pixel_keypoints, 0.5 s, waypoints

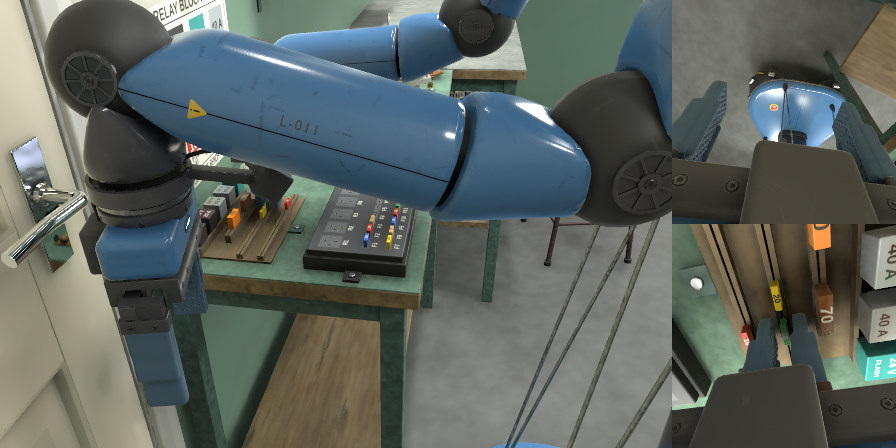R -111 -43 979, 4 86 51, -98 -7 20, 16. L -126 93 472, 4 86 51, -5 -51 86, 94. Base. Camera 1303, -4 -86 -51

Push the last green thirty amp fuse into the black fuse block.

R425358501438460502426459499 L314476500 B500500500
